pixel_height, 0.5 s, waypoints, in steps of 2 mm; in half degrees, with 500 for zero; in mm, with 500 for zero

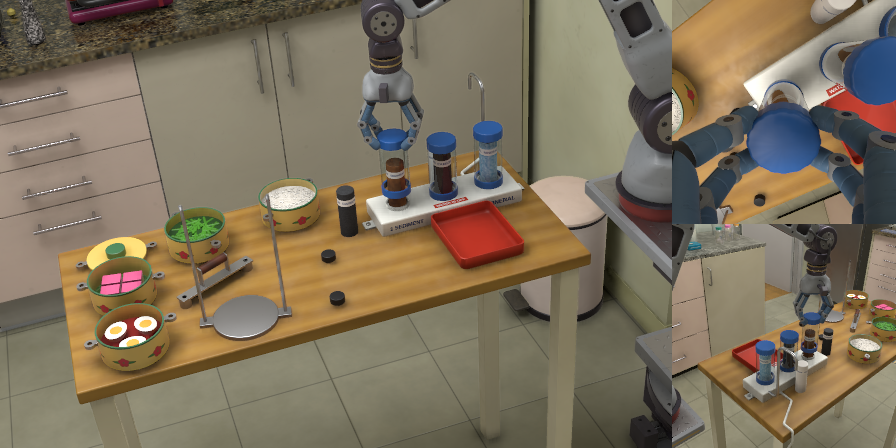R 14 969 1705, 1 100 0, 98 -1 -21, 37, tips 20 -26 145, 18 27 146, -18 26 146, -18 -27 146. Camera 2006, -5 56 83, 100 10 0

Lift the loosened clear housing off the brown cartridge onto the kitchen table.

R387095561500513500485t498535484i502451471m502451470r502549471
